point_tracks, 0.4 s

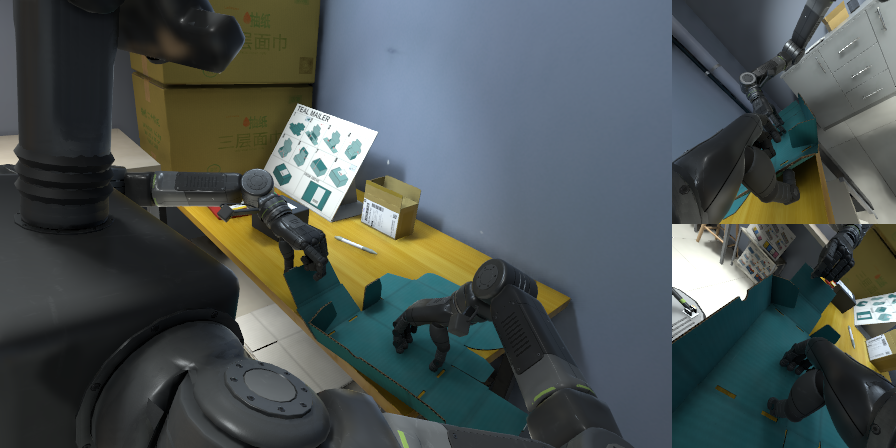R 148 238 767, -8 90 44, -75 -34 56, 52, tips 15 13 124, 21 80 126, 4 80 125, -12 81 122, -28 83 109. L -56 114 834, 23 96 15, -72 6 69, 28, tips 16 -17 107, 16 -77 108, 6 -43 74, -10 -40 66, -21 -39 60. Base. Camera 549, 10 -90 -43
0: (428.4, 300.0, 0.715)
1: (433.9, 364.3, 0.747)
2: (399.9, 343.9, 0.787)
3: (0.015, 0.013, 0.124)
4: (0.021, 0.080, 0.126)
5: (0.004, 0.080, 0.125)
6: (-0.012, 0.081, 0.122)
7: (-0.028, 0.083, 0.109)
10: (292.2, 222.4, 0.816)
11: (298.9, 280.3, 0.851)
12: (315.2, 281.2, 0.817)
13: (0.016, -0.017, 0.107)
14: (0.016, -0.077, 0.108)
15: (0.006, -0.043, 0.074)
16: (-0.010, -0.040, 0.066)
17: (-0.021, -0.039, 0.060)
base: (0.000, 0.000, 0.000)

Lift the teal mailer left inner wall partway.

0: (425.8, 305.3, 0.720)
1: (433.9, 370.3, 0.748)
2: (397.8, 349.3, 0.792)
3: (0.015, 0.014, 0.124)
4: (0.022, 0.088, 0.126)
5: (0.004, 0.082, 0.126)
7: (-0.028, 0.084, 0.109)
10: (330.7, 211.9, 0.762)
11: (330.9, 272.5, 0.805)
12: (350.0, 275.7, 0.773)
16: (-0.010, -0.041, 0.066)
17: (-0.021, -0.039, 0.059)
